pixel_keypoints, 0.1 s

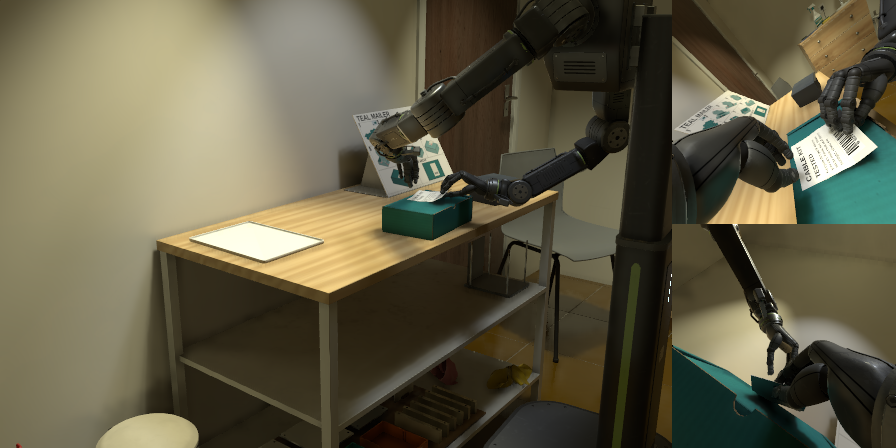R 305 -87 1906, -87 45 20, -48 -88 -8, 0, tips 12 35 104, 17 43 105, 3 45 105, -10 50 101, -23 42 92. L 215 -119 1925, 19 88 43, -42 47 -78, 12, tips 13 -27 105, 18 -51 105, 4 -52 105, -10 -52 102, -23 -54 92. Base. Camera 1339, -1 -96 -27

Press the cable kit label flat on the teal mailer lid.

R646422500t500505499i500495498m501498500r500500500l500500500 L575389512580449514582444511t500500499i500500500m500501499r500500500l500500500 B500500500
